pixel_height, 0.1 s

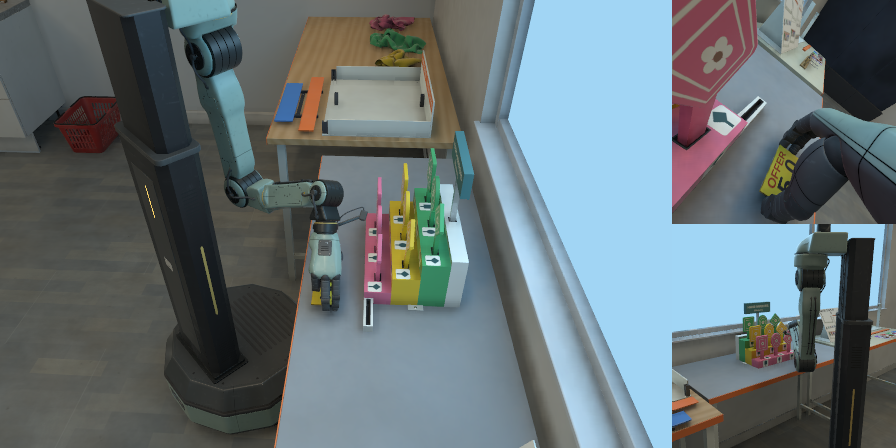R -19 970 925, 0 100 -1, -6 -1 -100, 76, tips 19 9 149, 31 104 150, 8 103 150, -13 48 74. Base. Camera 994, 0 63 78, 100 1 0

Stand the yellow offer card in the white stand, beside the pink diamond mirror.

R331287037500500500485t500510500i499496500m500494499r500500498 B500500500
